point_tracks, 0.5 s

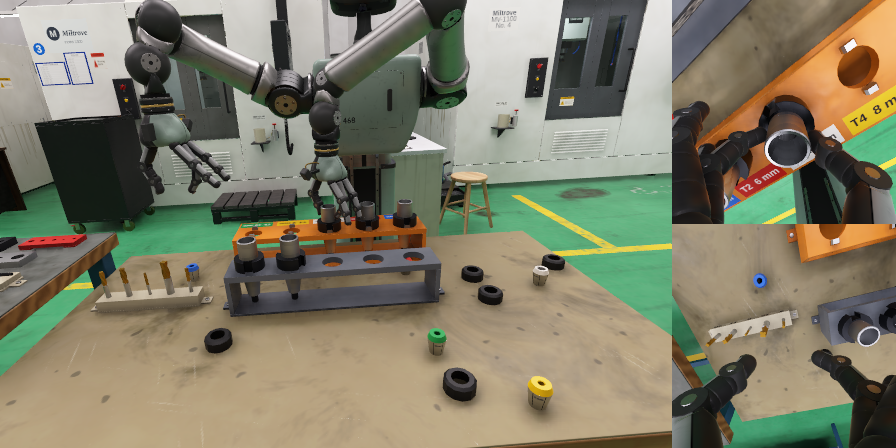R -336 -79 750, 6 93 36, 99 -1 -12, 54, tips 0 -37 144, 23 102 129, 0 35 146, -23 101 131. L -17 -33 928, 4 93 36, -77 -20 60, 37, tips 0 30 145, 23 -77 145, 0 -24 146, -23 -77 145. Base. Camera 450, -5 -93 -36
0: (161.3, 126.2, 0.707)
1: (158.0, 185.7, 0.754)
2: (191.1, 184.8, 0.745)
3: (0.000, -0.037, 0.144)
4: (0.023, 0.102, 0.129)
5: (0.000, 0.035, 0.146)
6: (-0.023, 0.101, 0.131)
10: (326.3, 164.3, 0.885)
11: (320.3, 208.3, 0.945)
12: (337.0, 212.3, 0.911)
13: (0.000, 0.030, 0.145)
14: (0.023, -0.077, 0.145)
15: (0.000, -0.024, 0.146)
16: (-0.023, -0.077, 0.145)
base: (0.000, 0.000, 0.000)

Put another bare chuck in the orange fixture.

0: (161.4, 126.0, 0.707)
1: (157.9, 185.6, 0.754)
2: (191.3, 184.6, 0.745)
5: (0.000, 0.036, 0.146)
6: (-0.023, 0.103, 0.129)
10: (326.2, 156.5, 0.877)
11: (317.3, 200.7, 0.944)
12: (340.3, 205.7, 0.898)
13: (0.000, 0.040, 0.145)
14: (0.023, -0.094, 0.135)
15: (0.000, -0.034, 0.146)
16: (-0.023, -0.094, 0.135)
